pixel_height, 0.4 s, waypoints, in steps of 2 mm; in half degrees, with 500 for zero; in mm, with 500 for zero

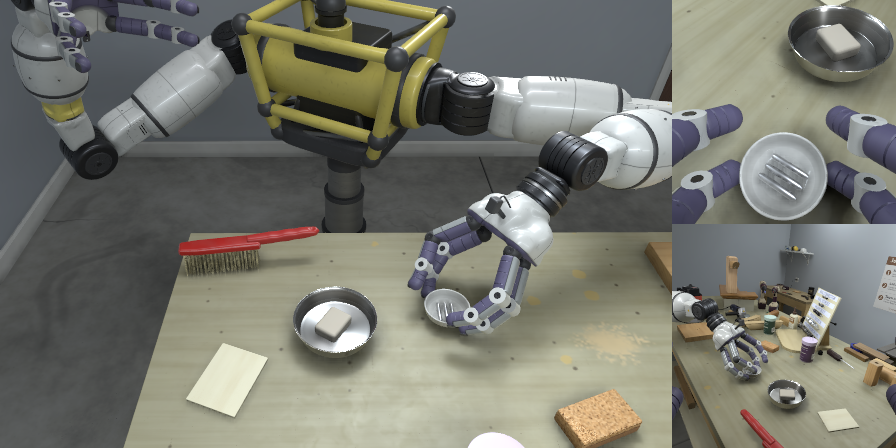R -358 361 956, 79 7 -60, -59 -13 -79, 202, tips 29 -117 235, 29 116 235, -29 116 235, -29 -116 235. L 194 737 652, -66 63 -42, -53 0 84, 76, tips 29 51 235, 29 -51 234, -29 -52 235, -29 52 235. Camera 1706, 0 65 76, 100 0 0

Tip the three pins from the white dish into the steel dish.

Ri500500500m500500500 L443301484500500500440t500476493i500535490m500537489r500463489
